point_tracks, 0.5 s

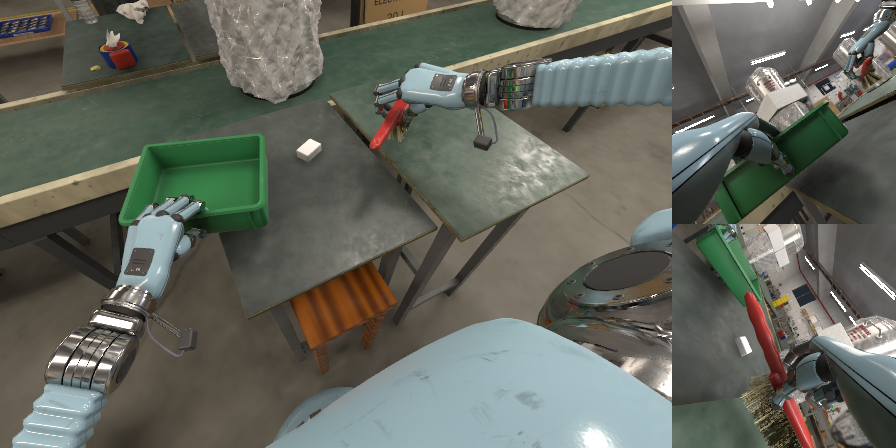R 139 -247 640, -4 11 99, -93 -38 1, 32, tips 16 67 127, 26 115 128, 7 115 128, -10 63 58, -22 62 51. L -252 7 531, 9 0 100, -6 100 1, 0, tips 17 -79 124, 24 -98 128, 6 -95 126, -11 -93 122, -28 -96 107. Camera 1299, 0 -58 -82
0: (414.1, 79.9, 0.521)
1: (408.2, 117.0, 0.640)
2: (386.6, 108.3, 0.640)
3: (0.016, 0.067, 0.127)
4: (0.026, 0.115, 0.128)
5: (0.007, 0.115, 0.128)
6: (-0.010, 0.063, 0.058)
7: (-0.022, 0.062, 0.051)
10: (152.4, 227.7, 0.412)
11: (199.0, 232.0, 0.531)
12: (199.6, 221.1, 0.531)
13: (0.017, -0.079, 0.124)
14: (0.024, -0.098, 0.128)
15: (0.006, -0.095, 0.126)
16: (-0.011, -0.093, 0.122)
17: (-0.028, -0.096, 0.107)

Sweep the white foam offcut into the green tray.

0: (384.0, 83.0, 0.528)
1: (371.7, 116.4, 0.648)
2: (355.9, 113.2, 0.641)
3: (0.017, 0.081, 0.124)
4: (0.025, 0.101, 0.125)
5: (0.007, 0.101, 0.124)
6: (-0.010, 0.064, 0.058)
7: (-0.021, 0.062, 0.050)
10: (94.4, 217.4, 0.431)
11: (145.5, 222.9, 0.551)
12: (144.2, 212.5, 0.551)
13: (0.017, -0.090, 0.121)
14: (0.023, -0.088, 0.124)
15: (0.006, -0.093, 0.125)
16: (-0.011, -0.094, 0.122)
17: (-0.028, -0.095, 0.106)
